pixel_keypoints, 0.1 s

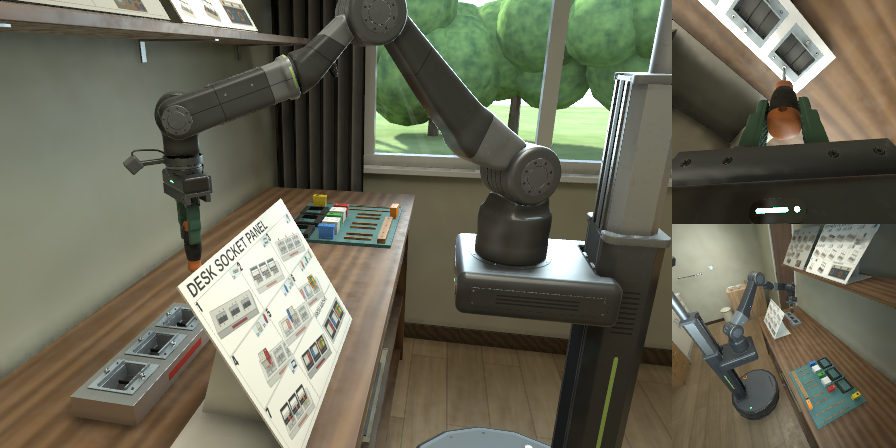R -274 20 943, 0 95 32, -61 -25 75, 31. Base. Camera 541, 0 -95 -32

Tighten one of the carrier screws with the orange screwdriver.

R349419498359517503351508495 B500500500
